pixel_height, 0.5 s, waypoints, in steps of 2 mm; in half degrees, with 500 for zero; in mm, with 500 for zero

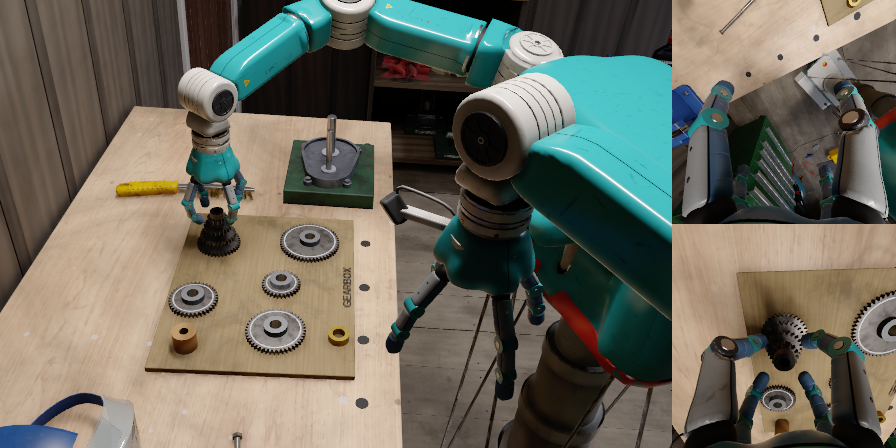R -173 664 928, 0 100 0, 68 0 -74, 53, tips 0 -33 123, 33 0 123, 0 33 123, -34 0 123. L 144 446 447, 0 100 0, -29 0 96, 126, tips 0 73 123, 73 0 123, 0 -73 123, -73 0 123. Camera 1628, 3 59 80, 100 -5 0

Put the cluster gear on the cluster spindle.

R216222468501501499500t500500500i500500500m500500500r500500500 L466327591500500500500
